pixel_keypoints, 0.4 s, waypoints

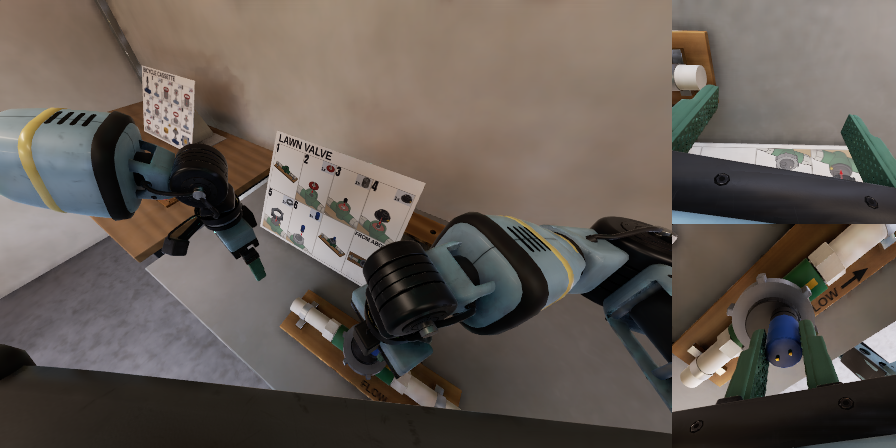R 70 201 377, 0 67 74, 48 65 -59, 27. L -194 70 477, 0 67 74, -70 -53 48, 107. Base. Head 5 48. Camera 553, 0 -67 -74

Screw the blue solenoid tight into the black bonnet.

R553638504530652512552704490 L388489500 B500500500 E501500
